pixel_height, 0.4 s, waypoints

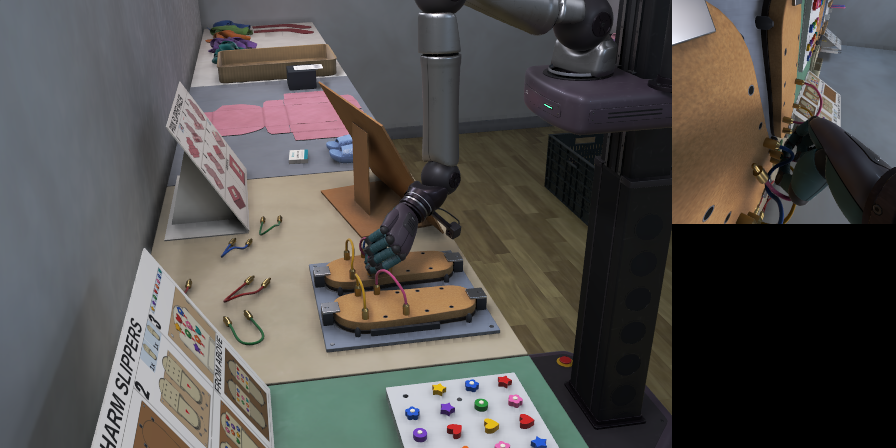R 23 635 1187, -83 55 -2, 4 3 -100, 0, tips 16 38 105, 19 53 107, 7 44 66, -9 40 58, -21 40 53. Base. Camera 689, -2 42 91, 100 4 0

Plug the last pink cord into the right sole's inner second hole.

R363264057501500499500t504516490i504484489m500501497r499501498l500501499 B500500500
